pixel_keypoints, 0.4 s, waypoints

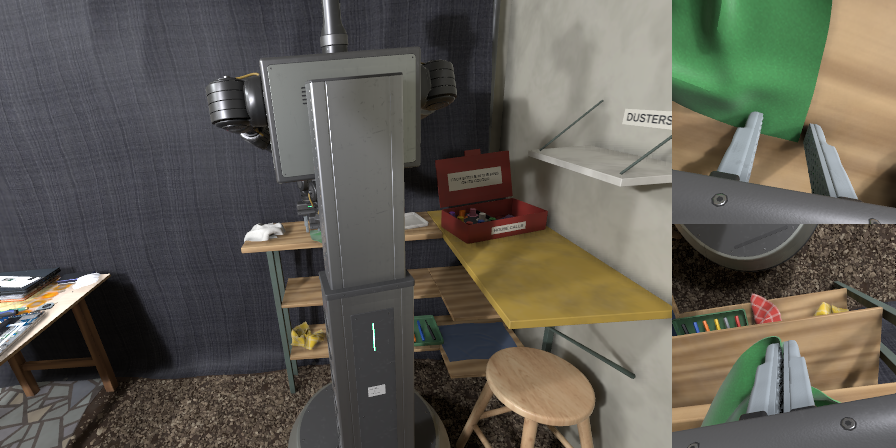R -33 74 1288, 9 93 35, -99 11 -4, 3. L -97 19 1476, 8 93 36, -99 11 -5, 37. Base. Camera 548, -8 -93 -36

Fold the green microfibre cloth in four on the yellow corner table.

R487483500491528500488529500 L473465500472506500482505500 B500500500
